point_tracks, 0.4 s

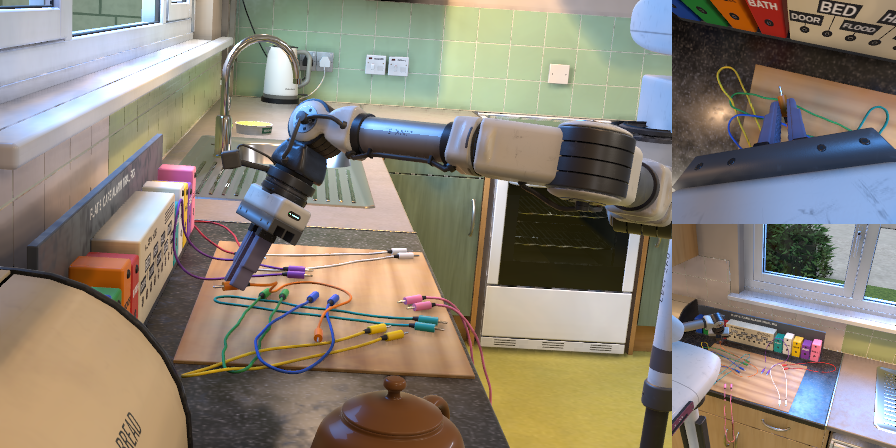R -129 71 1300, -48 88 -2, -45 -23 86, 10. Base. Camera 456, 7 -97 -22
0: (280.6, 196.8, 1.303)
1: (241.0, 279.9, 1.287)
2: (232.7, 273.7, 1.313)
base: (0.000, 0.000, 0.000)

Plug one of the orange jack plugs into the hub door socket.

0: (248.2, 202.9, 1.277)
1: (200.2, 281.4, 1.287)
2: (201.5, 277.2, 1.306)
